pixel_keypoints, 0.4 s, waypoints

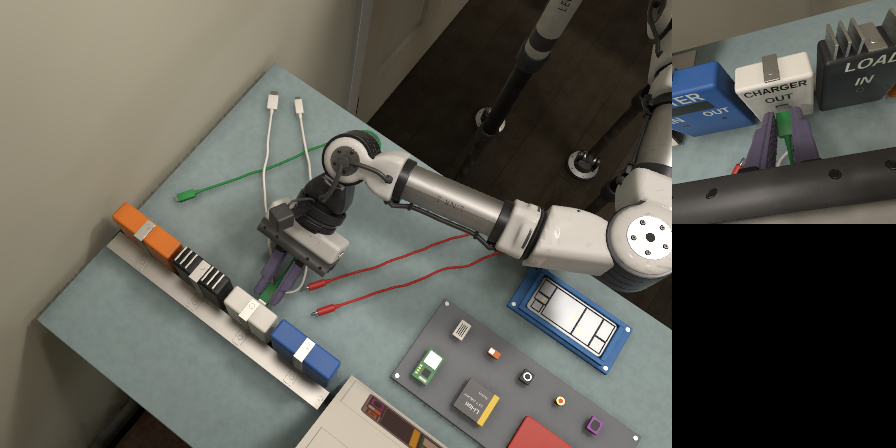R -92 93 912, -50 80 33, -80 -57 16, 16. Camera 944, 5 -35 -94

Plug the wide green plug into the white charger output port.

R470506495434615496423602493
